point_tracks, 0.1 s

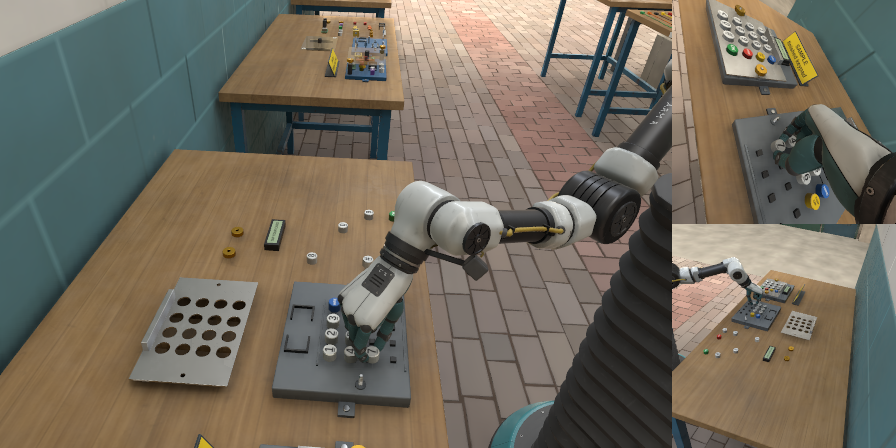R 54 186 716, -2 82 57, -75 36 -55, 6, tips 15 33 124, 16 64 125, 7 45 62, -10 43 56, -22 41 51. Base. Camera 608, 2 -82 -58
0: (377.1, 288.2, 0.647)
1: (377.2, 343.3, 0.723)
2: (364.8, 352.2, 0.709)
3: (0.015, 0.033, 0.124)
4: (0.016, 0.064, 0.125)
5: (0.007, 0.045, 0.062)
6: (-0.010, 0.043, 0.056)
7: (-0.022, 0.041, 0.051)
base: (0.000, 0.000, 0.000)

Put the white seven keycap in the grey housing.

0: (376.8, 290.3, 0.648)
1: (375.5, 346.1, 0.723)
2: (366.0, 352.9, 0.712)
3: (0.016, 0.043, 0.121)
4: (0.016, 0.054, 0.122)
7: (-0.021, 0.041, 0.051)
